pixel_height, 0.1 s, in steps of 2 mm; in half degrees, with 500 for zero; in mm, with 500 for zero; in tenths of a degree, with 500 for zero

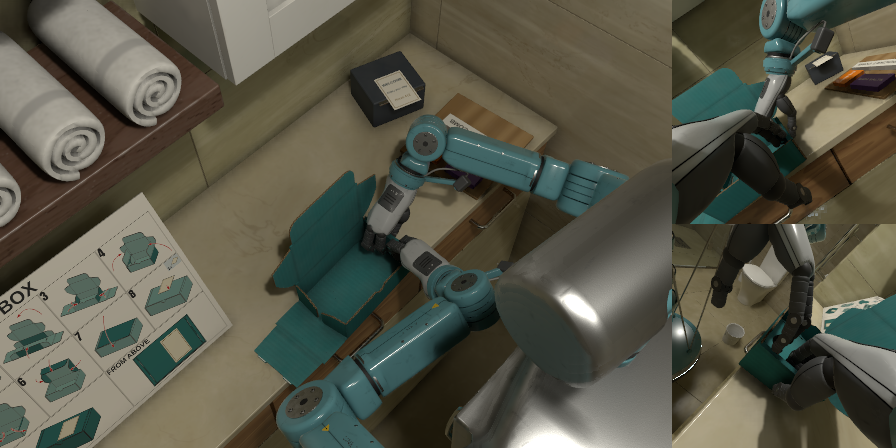R 46 1126 671, -3 100 -1, -70 -3 -72, 3, tips 14 40 122, 21 57 124, 4 59 124. L 102 1092 594, 1 96 29, 67 21 -71, 79, tips 15 -1 124, 23 -98 124, 5 -92 125. Base. Camera 2010, -3 84 54, 100 4 0

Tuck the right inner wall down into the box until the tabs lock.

R385244437499499499497t506530484i498479490m500489495 L416274449493499497497t500500500i496508502m500500500 B500500500
